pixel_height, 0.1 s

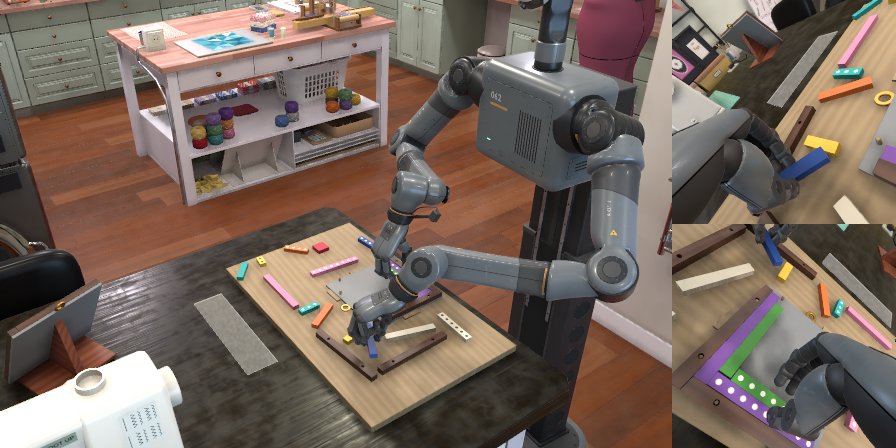R 137 938 1311, 27 95 19, -78 33 -53, 24, tips 17 27 123, 25 67 125, 6 67 125, -13 40 66. L 53 933 1059, -4 100 0, 99 4 12, 13, tips 17 -31 123, 25 -60 125, 6 -61 124, -13 -42 56. Base. Camera 997, -1 52 85, 100 2 0

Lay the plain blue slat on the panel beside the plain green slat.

R393262068495498504499t501499500i500500500m500500500r500500499 L372326065500518499487t501490498i499506499m500503499r500500500 B500500500
